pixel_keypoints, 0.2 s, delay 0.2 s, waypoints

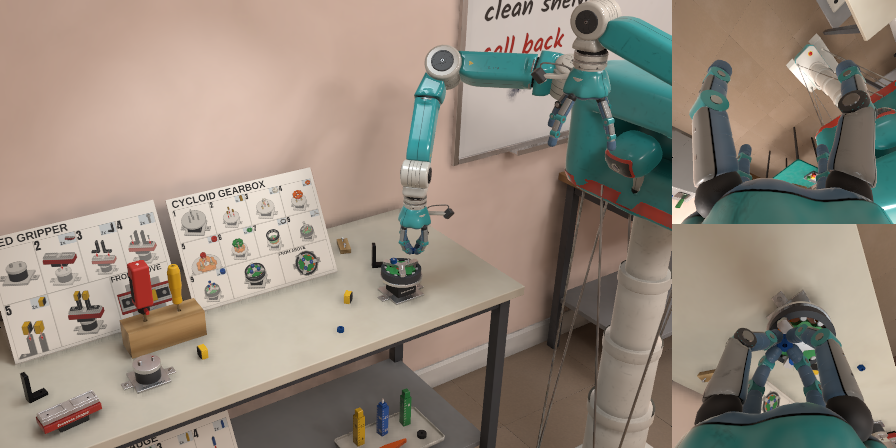R 204 65 2133, 1 89 45, -77 30 -56, 11, tips 0 -11 122, 13 0 122, 0 13 122, -12 0 122. L 460 -171 1521, 1 89 45, -53 -38 76, 126, tips 0 73 123, 73 0 123, 0 -73 123, -73 0 123. Base. Camera 1151, -1 -89 -45

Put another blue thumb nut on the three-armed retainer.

R572477496574536495570540497t500517489i477500485m502475483r519500488 L750270500714347500772381500 B499500500
